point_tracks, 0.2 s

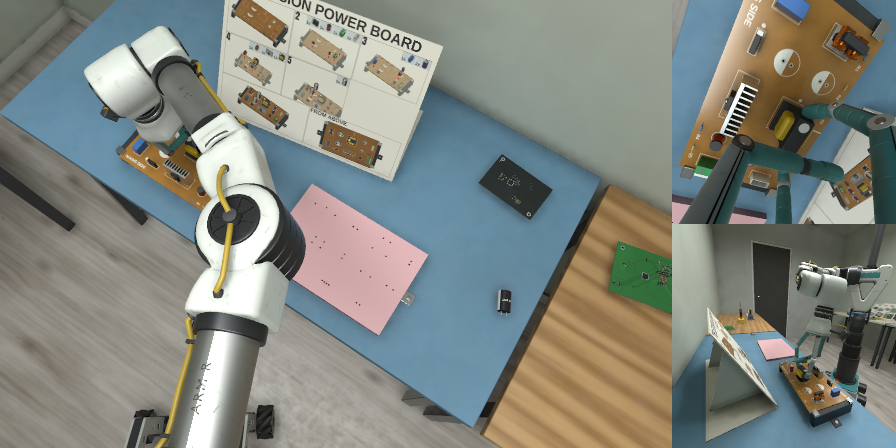R -288 -147 1016, 7 20 98, 56 -82 13, 62, tips 0 54 154, 26 14 200, -25 14 200. Base. Camera 983, 3 -34 -94
0: (166.9, 126.2, 0.899)
1: (178.3, 165.8, 1.011)
2: (202.8, 133.1, 1.022)
3: (0.000, 0.054, 0.154)
4: (0.026, 0.014, 0.200)
5: (-0.025, 0.014, 0.200)
base: (0.000, 0.000, 0.000)

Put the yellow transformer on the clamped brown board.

0: (167.0, 126.4, 0.899)
1: (180.7, 162.8, 1.012)
2: (200.6, 136.1, 1.020)
4: (0.018, 0.013, 0.198)
5: (-0.018, 0.014, 0.198)
